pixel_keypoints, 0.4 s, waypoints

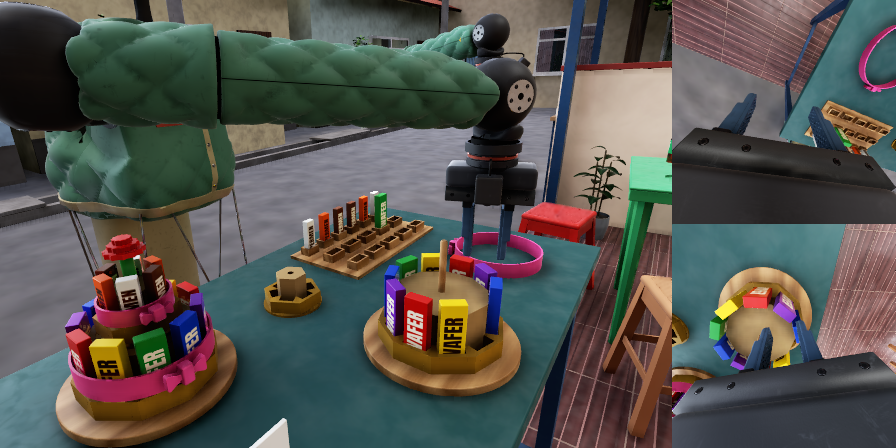R 212 34 587, 4 94 34, 93 9 -37, 34. L 399 -286 1108, 4 94 34, -48 32 -82, 74. Base. Camera 391, -4 -94 -34

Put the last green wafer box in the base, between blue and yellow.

R600381736584480721610484725 L650270500 B500500500
